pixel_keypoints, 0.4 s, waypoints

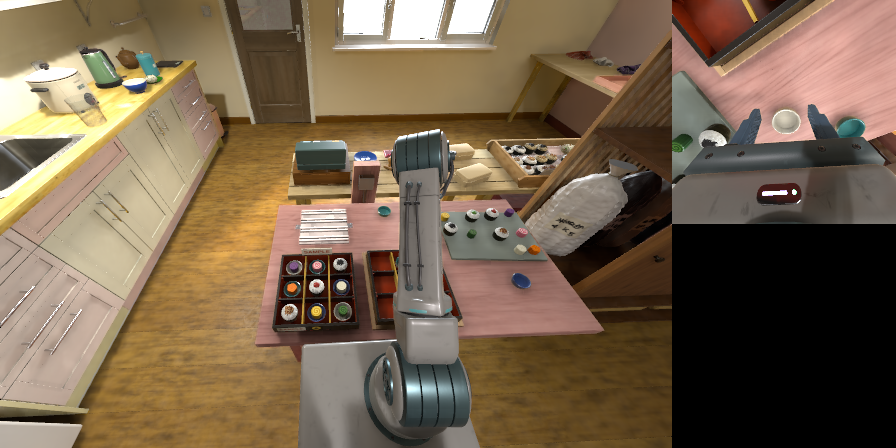R 310 -6 933, 0 67 74, -93 -28 25, 67. Base. Camera 1570, 0 -66 -75

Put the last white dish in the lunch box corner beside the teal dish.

R585460560588496558567489553 B500500500
